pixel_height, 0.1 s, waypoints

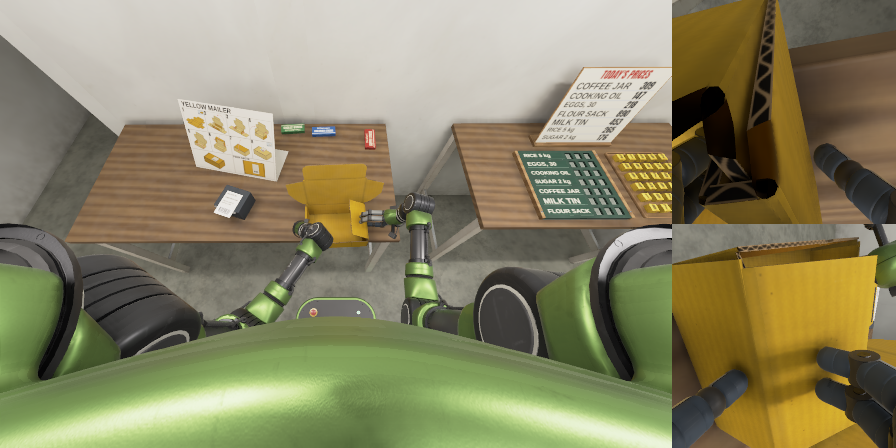R 119 816 374, -83 54 11, -55 -84 -2, 45, tips 0 -33 144, 12 30 145, -12 28 145. L -112 884 374, 6 90 43, -97 -6 25, 39, tips 0 29 146, 12 -27 146, -12 -28 146. Base. Head 0 66. Camera 910, 0 91 41, 100 0 0

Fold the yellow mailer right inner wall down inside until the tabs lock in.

R361222084501500467516t500494502i500509502m500510502 L309228017500500501512i500475503m500500500 B501500500 E497499
